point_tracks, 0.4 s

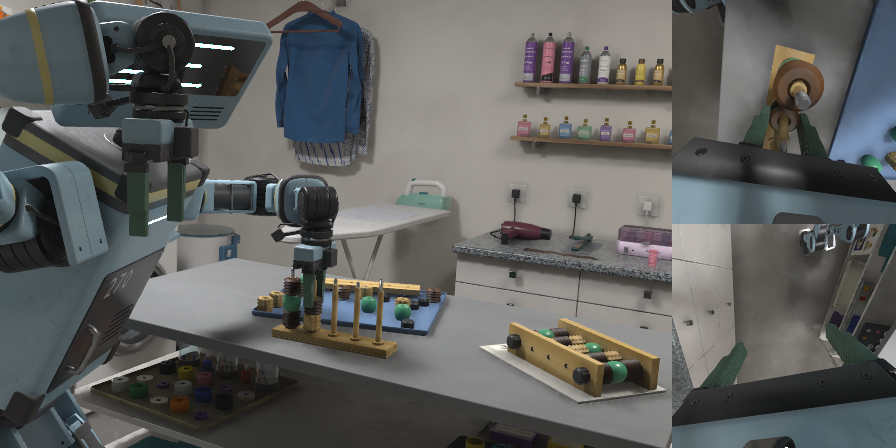R -217 -7 921, -4 99 16, 14 -15 98, 110. L -48 161 1608, -4 99 15, 43 -12 90, 38. Base. Camera 1338, 4 -99 -15
0: (158.2, 118.4, 0.902)
1: (136.2, 225.5, 0.857)
2: (175.8, 210.5, 0.985)
10: (314.8, 243.1, 1.590)
11: (318.6, 295.7, 1.634)
12: (306.3, 301.3, 1.582)
base: (0.000, 0.000, 0.000)

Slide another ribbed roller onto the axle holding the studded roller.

0: (158.1, 118.3, 0.903)
1: (136.1, 225.3, 0.858)
2: (175.7, 210.3, 0.985)
10: (314.9, 242.6, 1.590)
11: (320.1, 294.7, 1.640)
12: (304.8, 301.5, 1.576)
